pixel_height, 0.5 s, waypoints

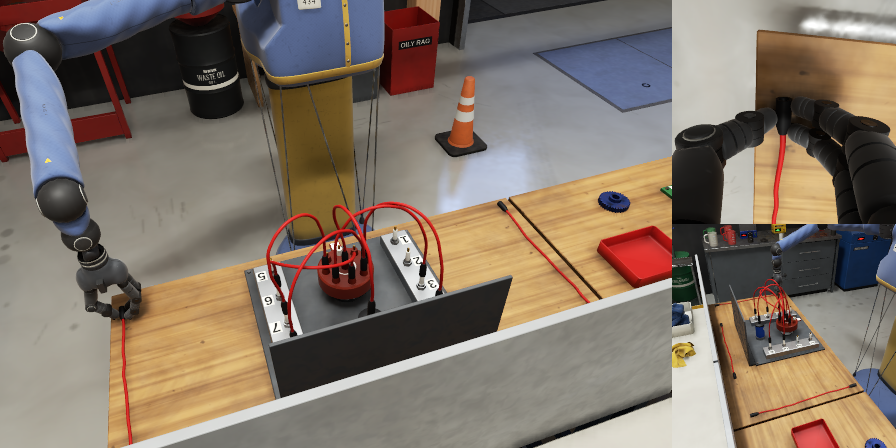R -581 980 786, 0 100 0, 94 0 33, 12, tips 0 -19 177, 15 16 178, -15 15 178. Base. Camera 1003, -3 67 74, 100 4 0

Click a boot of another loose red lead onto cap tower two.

R120309021500500500488t500518492i500486495m500487494 B500500500
